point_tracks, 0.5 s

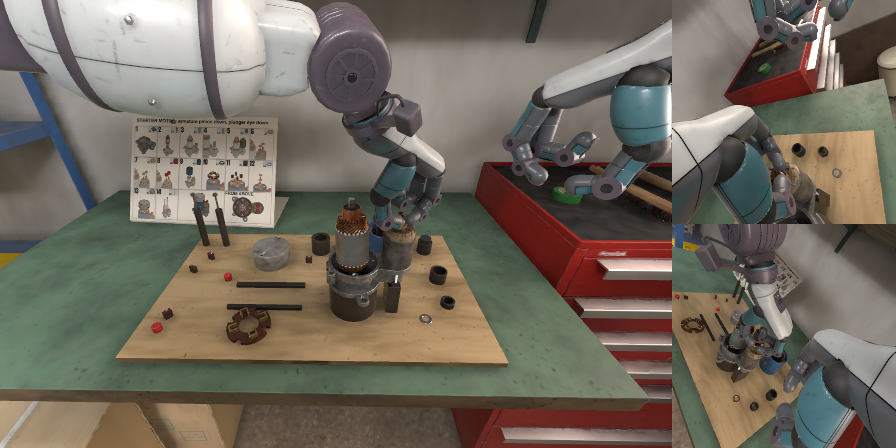R 248 -40 336, 0 85 52, -52 -44 73, 7, tips 24 39 134, 26 78 136, 9 54 93. L 101 2 461, -7 85 52, -82 24 -51, 0, tips 24 -44 133, 27 -73 136, 9 -54 93. Base. Camera 437, 0 -86 -52
0: (603.2, 68.2, 0.274)
1: (566.2, 191.7, 0.327)
2: (541.4, 183.3, 0.346)
3: (0.024, 0.039, 0.134)
4: (0.026, 0.078, 0.136)
5: (0.009, 0.054, 0.093)
10: (416.0, 148.7, 0.399)
11: (395.0, 226.0, 0.456)
12: (404.2, 222.8, 0.466)
13: (0.024, -0.044, 0.133)
14: (0.027, -0.073, 0.136)
15: (0.009, -0.054, 0.093)
base: (0.000, 0.000, 0.000)

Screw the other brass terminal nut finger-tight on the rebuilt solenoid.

0: (602.5, 68.4, 0.274)
1: (565.7, 191.7, 0.327)
2: (541.0, 183.4, 0.346)
10: (416.8, 149.7, 0.400)
11: (394.0, 224.5, 0.463)
12: (406.9, 225.9, 0.462)
13: (0.024, -0.049, 0.131)
14: (0.028, -0.066, 0.132)
15: (0.009, -0.053, 0.089)
